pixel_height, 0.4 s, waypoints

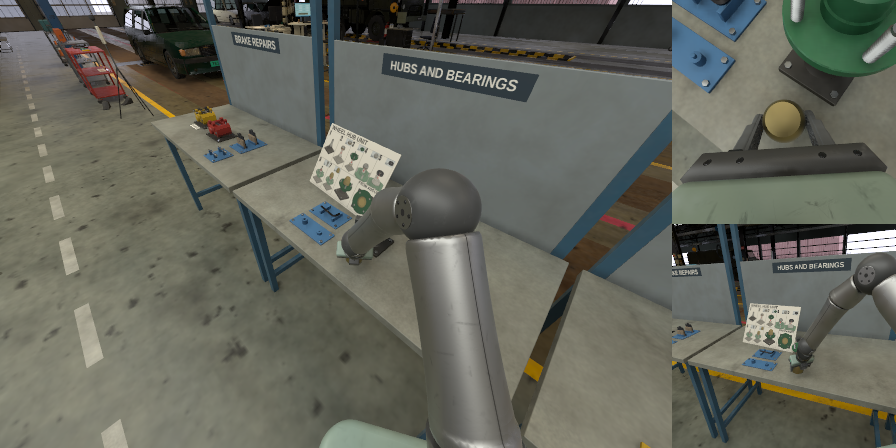R 64 667 586, 5 84 54, 100 0 -10, 58. Camera 698, 0 66 75, 100 0 0

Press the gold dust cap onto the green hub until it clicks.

R360233130498519500490
